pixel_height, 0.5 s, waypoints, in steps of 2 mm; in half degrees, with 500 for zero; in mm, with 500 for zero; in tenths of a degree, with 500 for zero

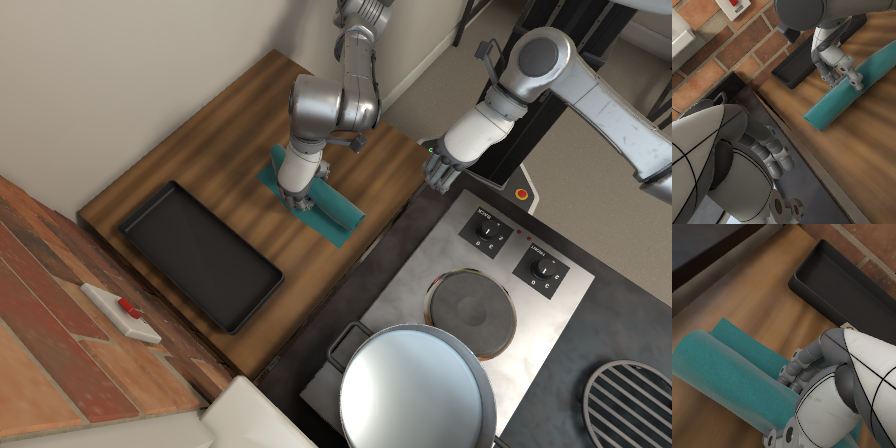R -41 727 382, 22 94 26, -61 34 -72, 41, tips 14 21 134, 25 78 136, 7 77 136, -12 77 131. L 199 623 370, 0 100 0, 76 0 64, 30, tips 15 -27 134, 25 -74 135, 6 -74 135, -11 -75 132. Base. Camera 1620, 0 92 39, 100 0 0

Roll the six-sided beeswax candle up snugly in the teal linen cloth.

R314189446504500497486t500510498i500497499m500500499r500502500 L443168498500500500499t500501500i500499500m500500500r500500500 B500500500
